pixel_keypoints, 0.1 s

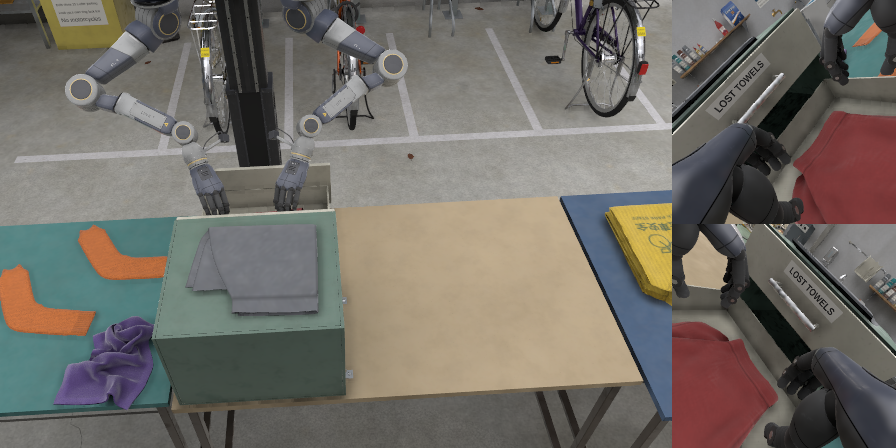R -339 -44 1759, 12 81 57, 49 45 -75, 42, tips 15 18 124, 21 75 125, 4 76 125, -13 76 122, -28 77 109. L -147 -57 1763, -5 82 56, 39 -50 77, 41, tips 15 -19 124, 21 -75 125, 4 -76 125, -12 -76 122, -28 -78 109. Base. Camera 2181, -2 -70 -71

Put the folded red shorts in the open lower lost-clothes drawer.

R373417497378461500387477497t500500500m500500500r500500500l500500500 L451410497456454498446470499t500500500i500500500m500500500r500500500l500500500 B500500500
